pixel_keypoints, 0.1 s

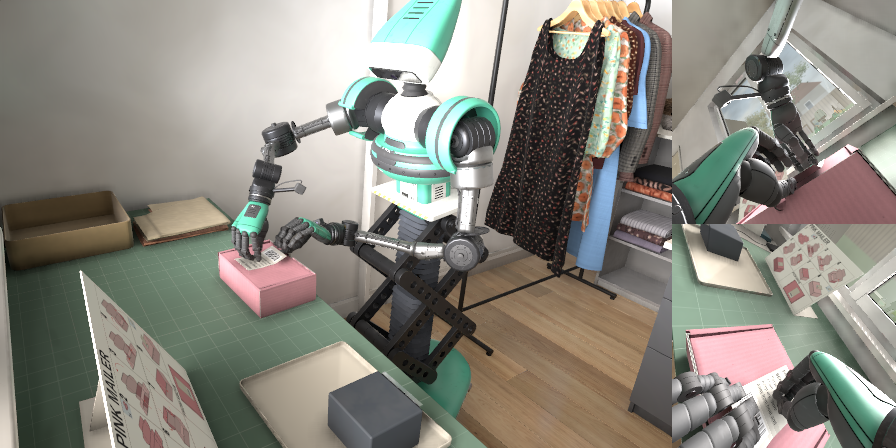R -204 83 1305, -2 91 42, -33 39 -86, 0, tips 11 41 121, 22 47 125, 3 48 124, -13 51 122, -27 53 109. L -144 60 1339, -71 59 -37, 30 74 60, 15, tips 15 -31 125, 21 -61 125, 4 -61 125, -12 -61 122, -27 -64 109. Base. Camera 1440, 3 -92 -39

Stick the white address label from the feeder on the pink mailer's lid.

R417487503422548504418553504t499501500i500503501m500502501r500500500l500501500 L481492504450540506445523502t500503500i500500500m500500500r500500500l500501500 B500500500
